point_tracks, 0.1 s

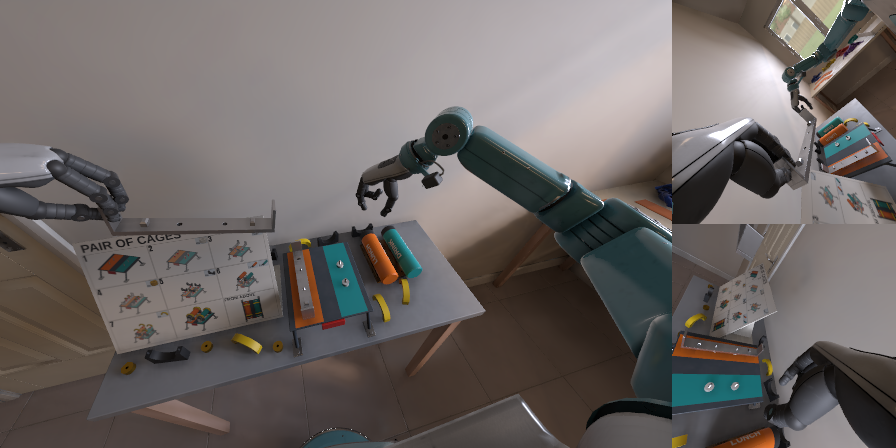R 91 -37 536, 0 74 68, -89 -31 33, 20, tips 15 23 124, 15 71 125, 6 43 74. L -311 -12 303, 20 47 86, -78 61 -15, 0, tips 8 -43 120, 21 -51 123, 3 -59 125. Base. Head -15 43. Camera 1421, 0 -73 -68
0: (380.0, 161.1, 0.455)
1: (380.9, 209.9, 0.529)
2: (365.3, 205.1, 0.542)
3: (0.015, 0.023, 0.124)
4: (0.015, 0.071, 0.125)
5: (0.006, 0.043, 0.074)
10: (-40.5, 146.5, 0.200)
11: (98.1, 218.5, 0.302)
12: (111.9, 209.6, 0.305)
13: (0.008, -0.043, 0.120)
14: (0.021, -0.051, 0.123)
15: (0.003, -0.059, 0.125)
base: (0.000, 0.000, 0.000)
head: (-0.268, 0.748)

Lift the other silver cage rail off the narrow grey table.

0: (379.2, 161.1, 0.456)
1: (380.4, 209.8, 0.530)
2: (364.6, 205.0, 0.543)
3: (0.015, 0.022, 0.124)
4: (0.015, 0.072, 0.125)
5: (0.006, 0.044, 0.074)
10: (-40.8, 146.1, 0.201)
11: (97.8, 218.0, 0.302)
12: (111.6, 209.1, 0.305)
13: (0.029, -0.077, 0.099)
14: (0.020, -0.029, 0.109)
15: (0.005, -0.038, 0.112)
base: (-0.005, -0.008, 0.026)
